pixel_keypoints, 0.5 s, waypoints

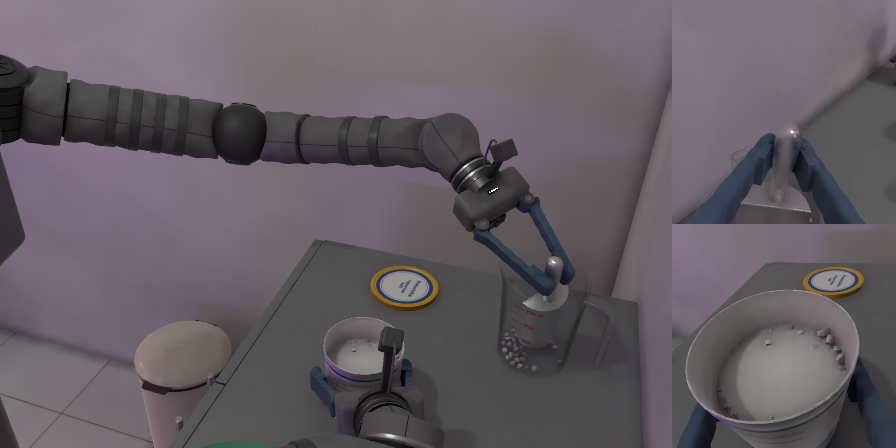R 36 209 904, -11 -8 99, 99 -7 10, 108. L 286 71 866, 50 76 -42, -86 47 -19, 14. Camera 1570, 0 -85 -53

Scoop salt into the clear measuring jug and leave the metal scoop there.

R541775488474735489577722491 L658475505695592503729562508
